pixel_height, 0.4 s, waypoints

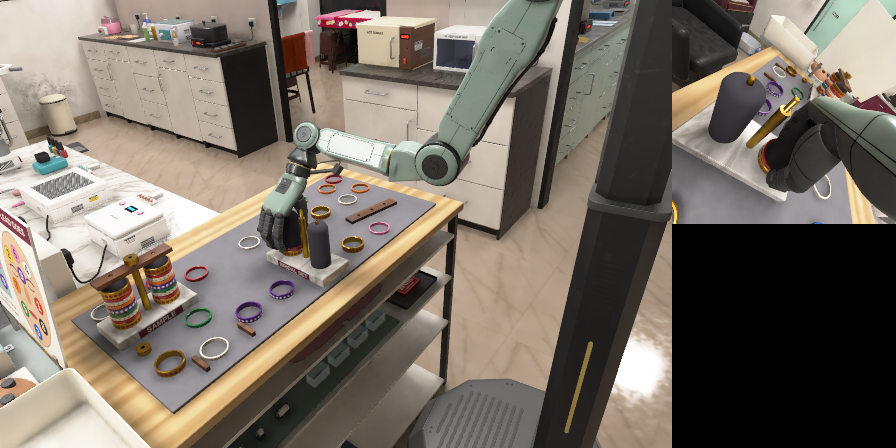R -164 654 1035, -2 100 0, -65 -1 -76, 58, tips 20 15 148, 27 93 150, 5 91 150, -16 86 146. Base. Camera 723, -4 51 86, 100 7 0

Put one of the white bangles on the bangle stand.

R281200178500504501521t500493500i500511500m500513500r500519500 B500500500
